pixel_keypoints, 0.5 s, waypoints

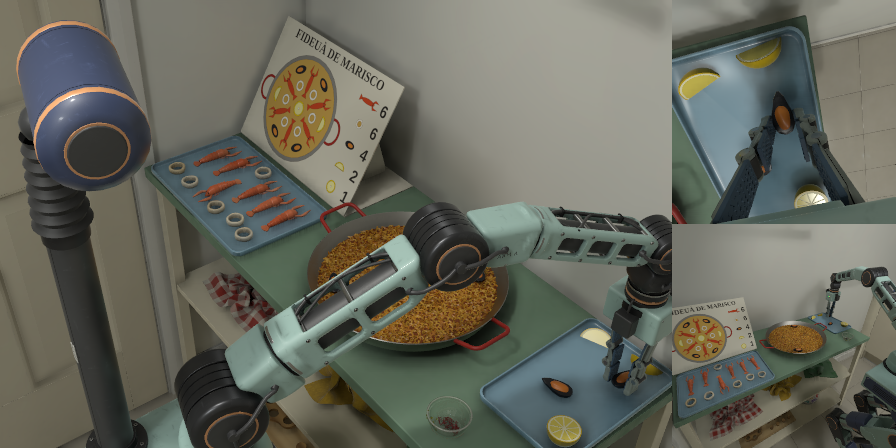R 472 250 1428, 1 79 62, 62 48 -62, 27. Base. Camera 1898, 0 -79 -61

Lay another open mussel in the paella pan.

R761561514740630513757654514 B500500500
